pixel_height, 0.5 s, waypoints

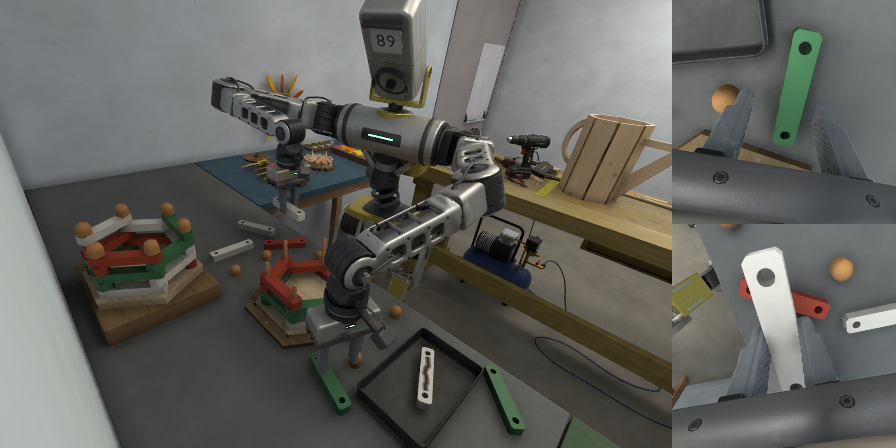R -97 415 835, 0 100 1, -73 0 -69, 24. L 46 489 397, 0 100 0, -90 0 -43, 50. Base. Camera 553, 4 48 88, 100 -9 0

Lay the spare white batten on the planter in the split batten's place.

R334226173499499499476 L330360064499494501500 B500500500
